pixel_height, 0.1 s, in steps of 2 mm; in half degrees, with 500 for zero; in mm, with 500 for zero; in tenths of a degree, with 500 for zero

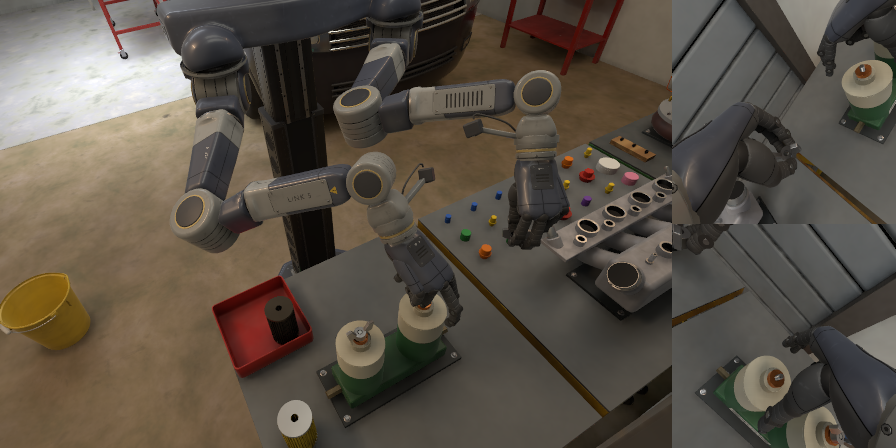R 120 583 386, 0 100 0, 68 0 -74, 96, tips 14 -11 123, 24 104 125, 6 104 126, -10 40 58, -22 40 53. L 288 533 474, 0 100 0, 0 0 100, 12, tips 15 -32 124, 24 -58 125, 6 -59 125, -10 -43 56, -22 -42 50. Base. Camera 1622, -4 72 70, 100 6 0

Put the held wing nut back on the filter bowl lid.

R417283538500502500500t500498500i500501500m500502500r500500504l501500503 L509238544500497500488t501489497i499504499m500506497r500501500l501501500 B500500500
